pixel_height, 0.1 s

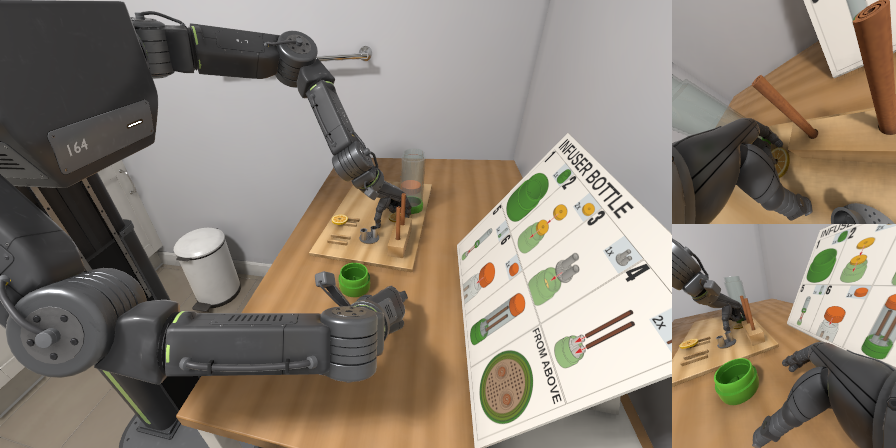R 22 434 399, -29 70 66, 92 0 40, 81, tips 13 -8 104, 20 86 105, 5 86 105, -8 34 55, -18 33 50. L 107 450 684, 0 100 0, -93 0 -36, 48, tips 13 2 104, 12 -81 104, 6 -36 62, -8 -33 55, -18 -33 50. Base. Camera 471, -5 55 83, 100 8 0

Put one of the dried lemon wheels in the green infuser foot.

R368301036t500500500i500500500m500500500r500500500l500500500 L385218021500500500501t500501500i500500500m500500500r500500500l500500500
